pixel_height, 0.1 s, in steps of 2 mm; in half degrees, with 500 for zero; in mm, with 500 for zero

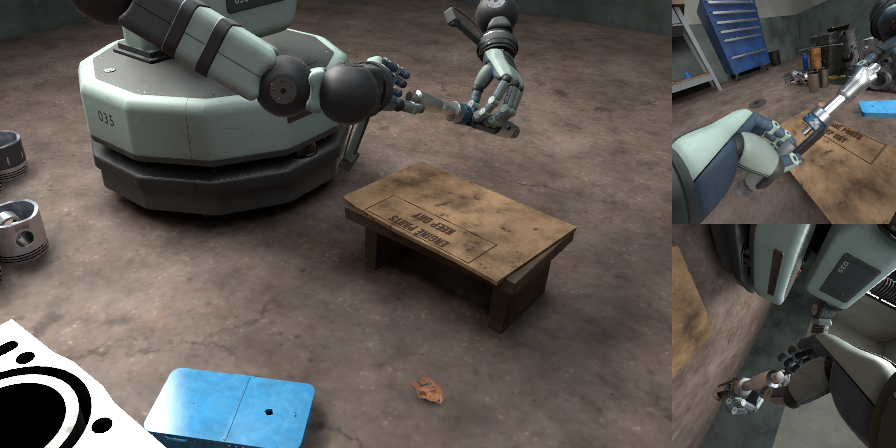R 101 325 865, 77 42 47, -44 -18 88, 41, tips 13 13 104, 18 66 105, 3 67 105, -10 68 102. L 225 384 945, -48 78 -39, -49 13 86, 12, tips 13 -26 104, 18 -48 105, 3 -52 105, -10 -51 102. Camera 624, 0 53 85, 100 0 0

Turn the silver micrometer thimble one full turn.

R414100146500501500499t500501500i500500500m500499500r500499500 L478114120500500500488t503468484i498521490m500510495r500503499
